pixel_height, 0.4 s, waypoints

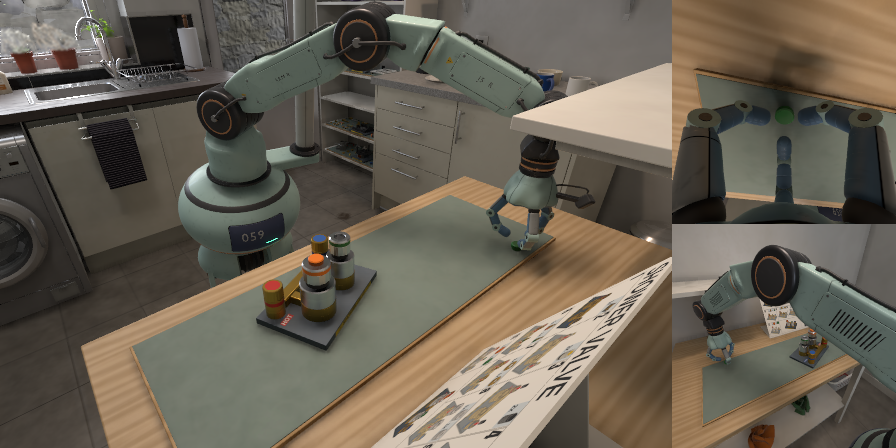R 362 436 655, 0 100 0, -94 0 -35, 34, tips 0 -25 133, 22 13 133, -22 13 132. Base. Camera 469, -1 51 86, 100 2 0

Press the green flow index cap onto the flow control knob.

R517240030500500499499t500501500i499500500m501500500 B500500500
